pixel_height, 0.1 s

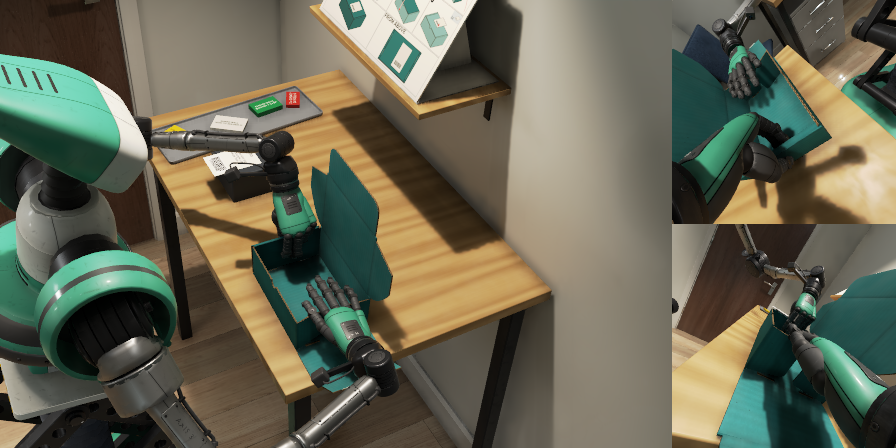R 1 1245 1082, -29 83 48, -26 -55 79, 26, tips 50 106 73, 26 141 100, 4 154 102, -17 145 97, -41 122 84. L -81 1207 1284, -7 99 14, -42 -16 89, 3, tips 15 -39 123, 23 -57 123, 6 -57 122, -10 -43 55, -22 -42 51. Base. Camera 1255, 1 66 75, 100 -2 0

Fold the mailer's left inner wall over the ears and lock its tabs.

R324336004499500500501t500498502i501502497m501500500r500500500l500500500 L285253031504500504497t505470485i499509497m499510496r500500500l500500500 B500500500
